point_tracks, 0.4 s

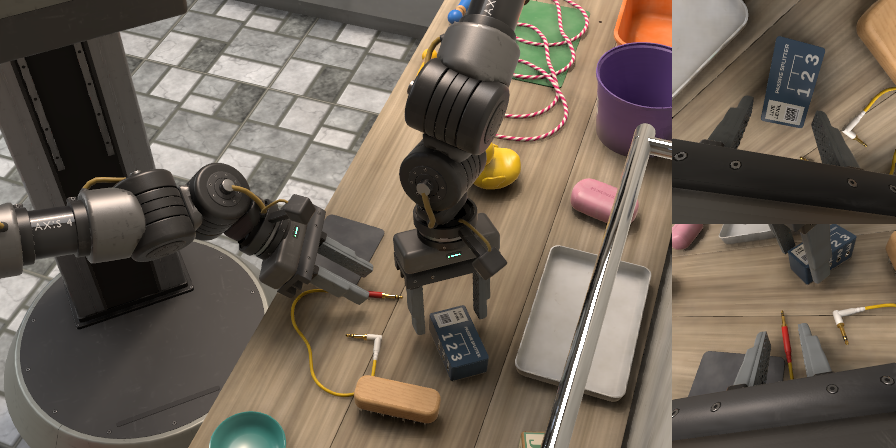R 28 70 1142, 83 46 32, -15 74 -66, 32. L 134 107 1098, 10 80 59, -96 23 -15, 66. Camera 921, -5 -67 -74
0: (275.1, 235.7, 1.103)
1: (360.8, 263.7, 1.159)
2: (355.1, 296.7, 1.125)
10: (445.0, 232.2, 1.028)
11: (413.9, 322.1, 1.092)
12: (482.5, 304.3, 1.105)

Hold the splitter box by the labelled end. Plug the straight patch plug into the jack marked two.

0: (280.1, 243.1, 1.113)
1: (363.1, 280.9, 1.158)
2: (360.8, 293.6, 1.145)
10: (444.7, 240.3, 1.036)
11: (429.8, 324.8, 1.104)
12: (466.2, 315.4, 1.110)
